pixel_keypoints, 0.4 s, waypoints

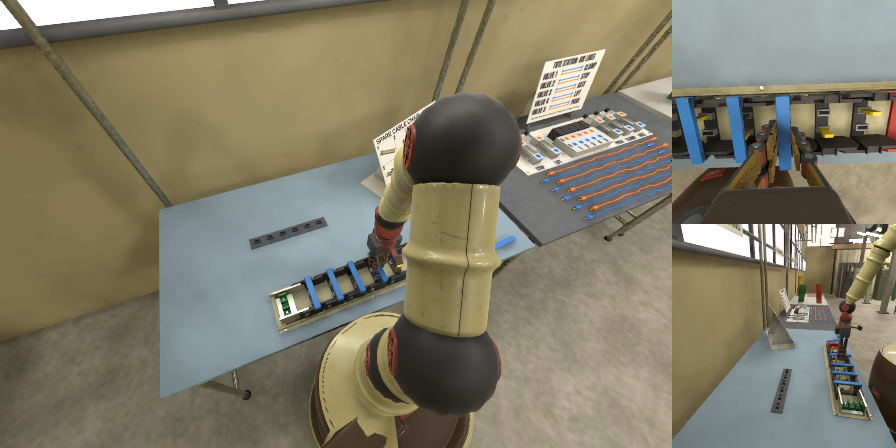R 144 140 919, 0 59 81, 93 -30 22, 19. Base. Camera 1732, 0 -59 -81

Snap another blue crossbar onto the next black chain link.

R545532503537561504545557502 B500500500
